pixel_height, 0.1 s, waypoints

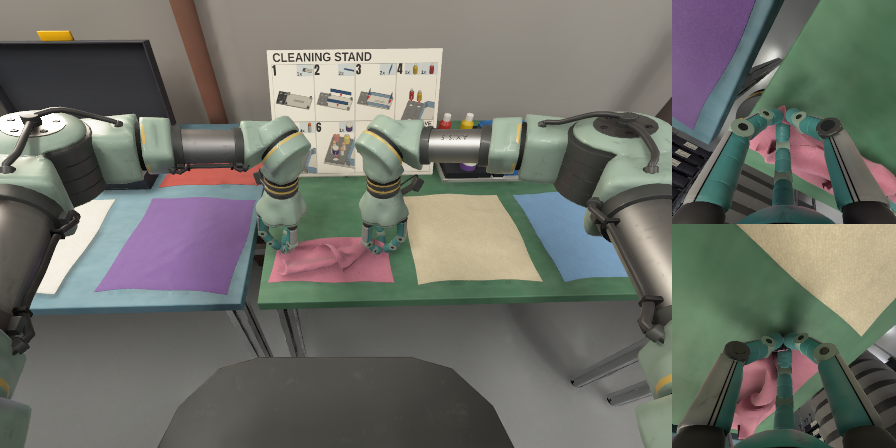R 99 517 402, 9 99 -7, 11 -8 -99, 5, tips 0 -10 148, 7 4 148, -10 7 147. L -114 516 406, -11 99 -4, 41 8 91, 5, tips 0 11 149, 8 -5 149, -9 -7 148. Base. Head 0 48. Camera 534, 0 75 67, 100 0 0

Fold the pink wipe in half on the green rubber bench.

R381246013499498500495t500508495i490494493m509493495 L282245012499502500495t500489494i487508492m510508493 B500500500 E505500
